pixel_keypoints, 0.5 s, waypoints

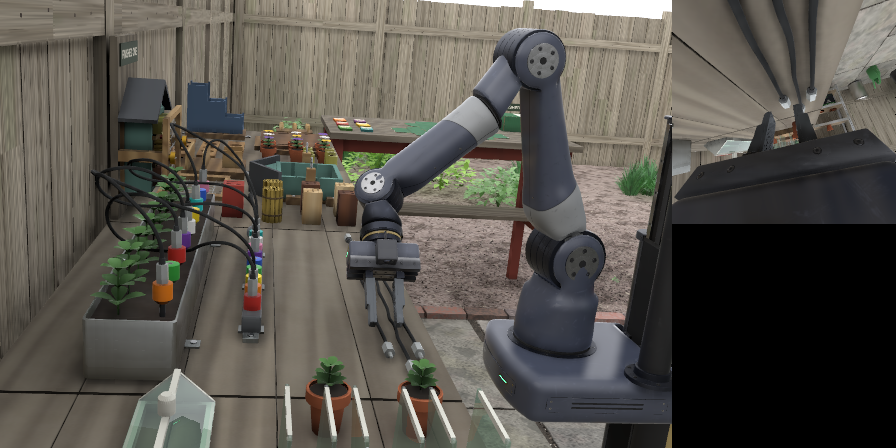R 75 143 1134, 1 86 -51, 99 5 10, 29. Base. Camera 472, 7 -96 -26

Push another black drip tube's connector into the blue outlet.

R544568486532674485564675485 B500500500
